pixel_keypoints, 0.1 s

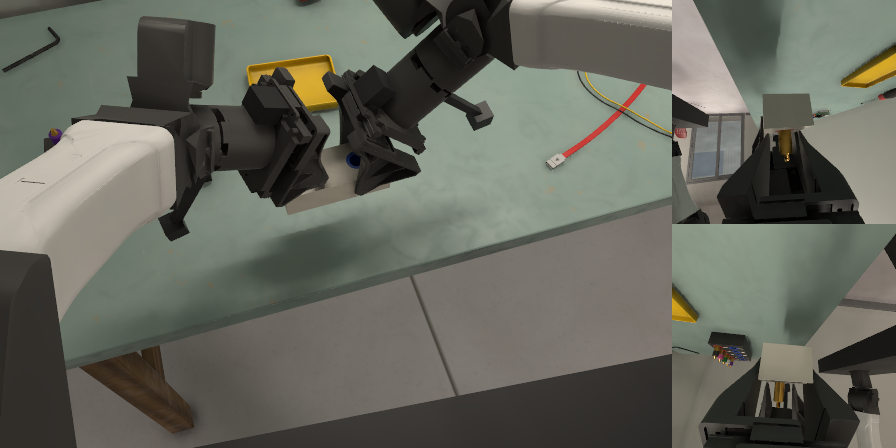R 24 -62 669, -68 54 49, 32 83 -46, 50. L -29 -61 634, 72 -11 68, -50 -76 41, 38. Camera 668, 2 -47 -88

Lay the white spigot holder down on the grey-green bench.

R600315501511386497528448505 L373422499458388498482441500
